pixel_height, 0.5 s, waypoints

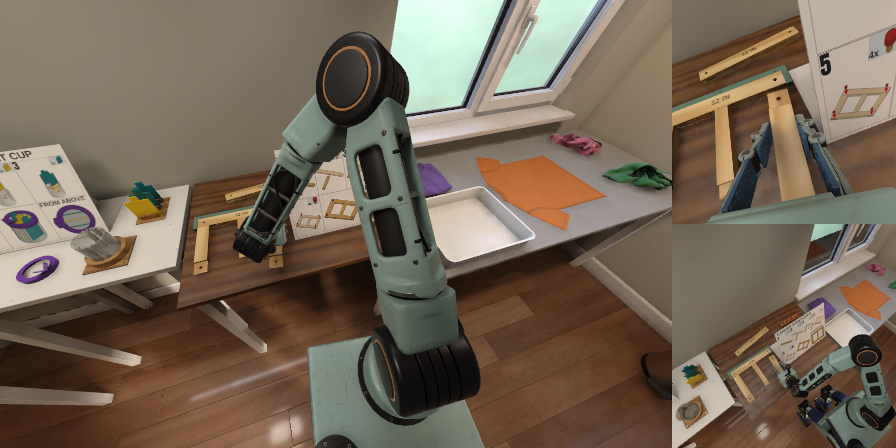R -205 590 467, -12 71 70, 99 0 17, 39. Base. Camera 644, 0 77 64, 100 0 0

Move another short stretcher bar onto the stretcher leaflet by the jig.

R277227027501497501461
